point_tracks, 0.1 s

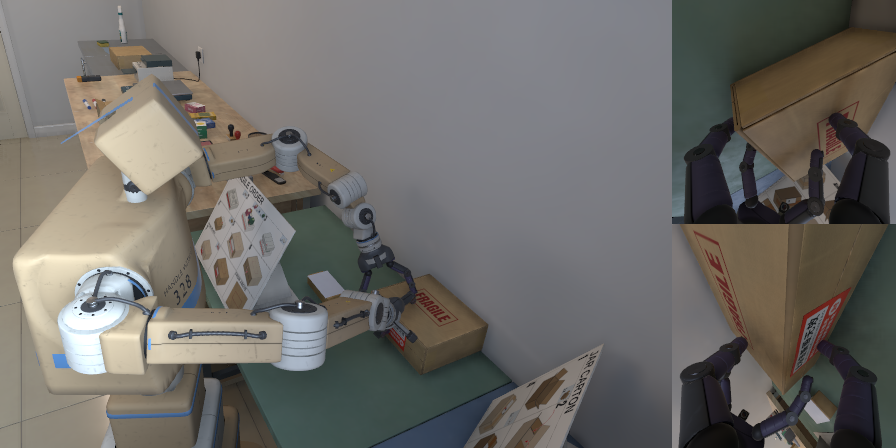R 154 227 1225, 34 21 92, -64 76 7, 82, tips 0 -51 146, 0 48 147. L 141 191 1275, 36 90 25, 92 -39 4, 104, tips 0 61 146, 0 -59 146. Base. Camera 1684, 5 -87 -50
0: (385.3, 313.3, 1.115)
1: (411.2, 299.6, 1.221)
2: (384.1, 330.7, 1.228)
3: (0.000, -0.051, 0.146)
4: (0.000, 0.048, 0.147)
10: (374.0, 256.2, 1.245)
11: (412.2, 287.9, 1.277)
12: (367.8, 306.9, 1.272)
13: (0.000, 0.061, 0.146)
14: (0.000, -0.059, 0.146)
base: (0.000, 0.000, 0.000)

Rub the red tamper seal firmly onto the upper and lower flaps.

0: (391.5, 318.5, 1.103)
1: (416.2, 305.6, 1.208)
2: (393.5, 332.8, 1.216)
4: (0.000, 0.024, 0.146)
10: (373.4, 260.0, 1.250)
11: (406.5, 294.6, 1.284)
12: (366.9, 309.0, 1.278)
13: (0.000, 0.031, 0.147)
14: (0.000, -0.060, 0.146)
